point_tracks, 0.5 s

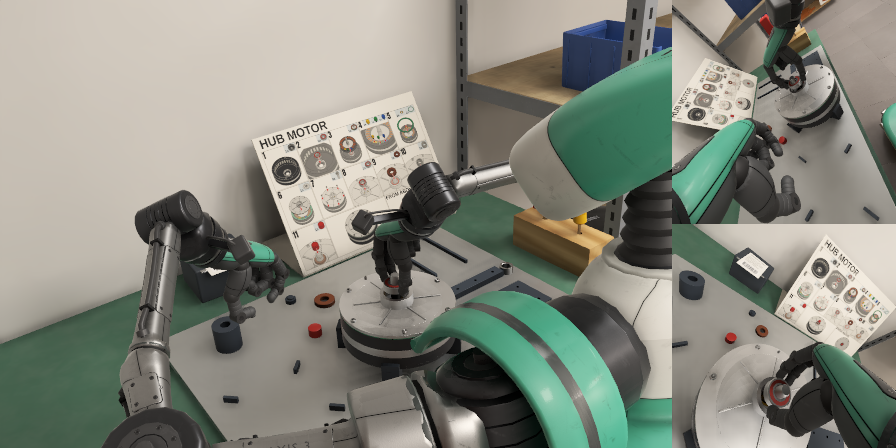R 97 91 1094, 9 88 46, -39 -39 83, 34, tips 16 22 124, 24 71 125, 7 70 125, -10 43 56, -22 42 51. L -107 124 973, 10 88 46, -62 42 -67, 16, tips 17 -25 106, 17 -69 108, 6 -44 74, -10 -40 66, -21 -39 60. Base. Camera 742, -9 -88 -46
0: (390.6, 213.1, 1.039)
1: (402.8, 287.1, 1.072)
2: (387.2, 271.7, 1.117)
3: (0.016, 0.022, 0.124)
4: (0.024, 0.071, 0.125)
5: (0.007, 0.070, 0.125)
6: (-0.010, 0.043, 0.056)
7: (-0.022, 0.042, 0.051)
10: (247.1, 236.8, 0.917)
11: (251.6, 316.1, 0.961)
12: (268.8, 303.5, 0.985)
13: (0.017, -0.025, 0.106)
14: (0.017, -0.069, 0.108)
15: (0.006, -0.044, 0.074)
16: (-0.010, -0.040, 0.066)
17: (-0.021, -0.039, 0.060)
base: (0.000, 0.000, 0.000)

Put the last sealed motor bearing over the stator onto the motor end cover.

0: (391.1, 220.6, 1.045)
1: (400.9, 291.7, 1.084)
2: (389.7, 280.3, 1.117)
3: (0.017, 0.033, 0.122)
4: (0.023, 0.065, 0.124)
5: (0.006, 0.064, 0.124)
6: (-0.010, 0.042, 0.056)
7: (-0.021, 0.042, 0.051)
10: (247.1, 236.7, 0.917)
11: (251.7, 316.1, 0.961)
12: (268.8, 303.5, 0.985)
